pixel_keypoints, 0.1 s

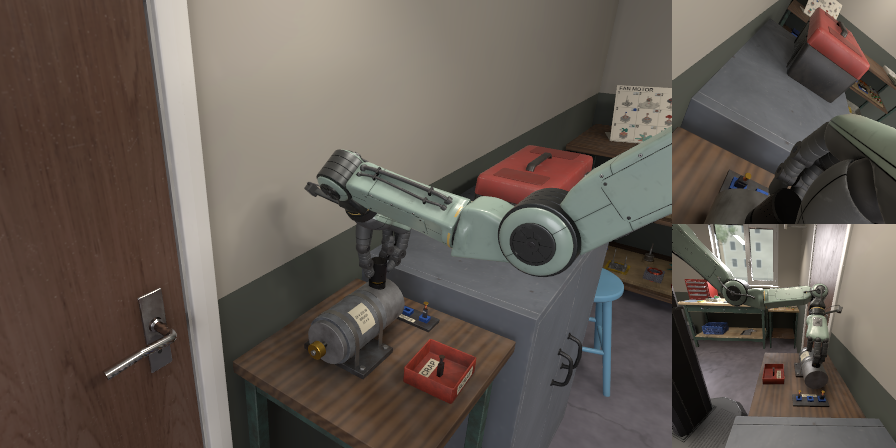R 87 86 1054, -2 91 42, 75 -27 60, 27, tips 19 33 149, 31 79 150, 8 79 149, -14 52 67. Camera 673, 1 -91 -41

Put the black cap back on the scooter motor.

R544481502535564508548558494t502512498i498493498m500496499r500500500
